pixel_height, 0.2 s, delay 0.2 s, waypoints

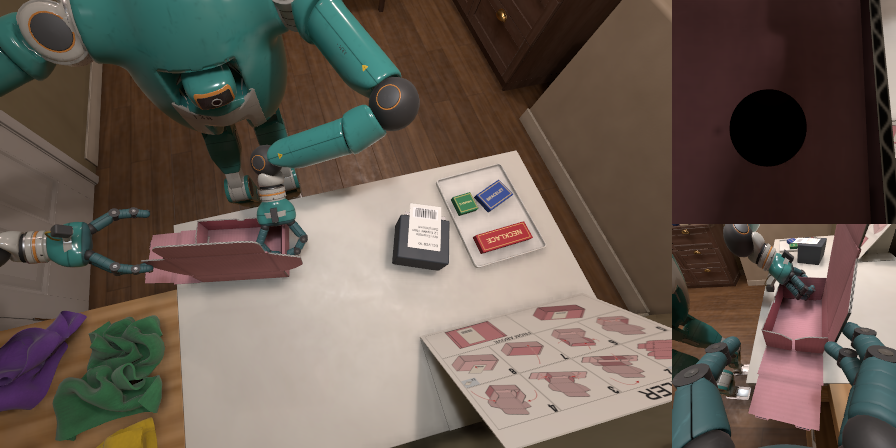R -409 605 197, 85 47 25, 28 1 -96, 104, tips 0 -59 146, 12 71 146, -12 55 147. L -126 715 184, 13 58 -81, 99 1 16, 11, tips 0 14 128, 12 -15 131, -12 -12 128. Base. Camera 751, 0 93 36, 100 0 0

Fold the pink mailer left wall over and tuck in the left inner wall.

R142228165488489504482t500509499i500498500m500481489 L284257035500499499490t500482487i500515492m500515491 B500500500
